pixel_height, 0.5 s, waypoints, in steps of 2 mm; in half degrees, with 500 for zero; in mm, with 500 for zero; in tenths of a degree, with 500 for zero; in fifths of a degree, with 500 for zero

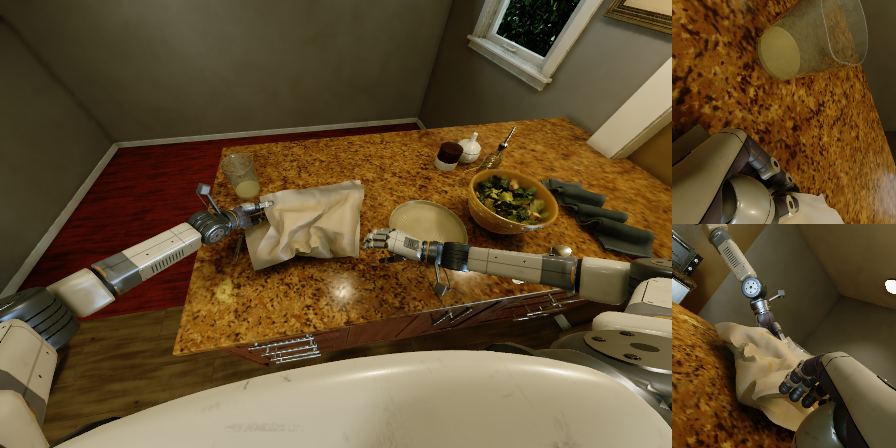R 118 602 339, -60 77 22, -72 -64 26, 61, tips 15 9 125, 21 85 125, 4 85 125, -12 85 122, -28 87 109. L -226 565 512, 83 15 54, 46 -71 -53, 0, tips 14 -41 125, 20 -51 126, 5 -48 126, -12 -47 122, -28 -90 109. Base. Head -9 53. Camera 1597, 0 80 60, 100 0 0

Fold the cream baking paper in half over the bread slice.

R367249500502481507519t500490500i500509500m500510500r500510500l500508498 Lt503481492i499512495m500506497r500500500l500500500 B500500500 E499500
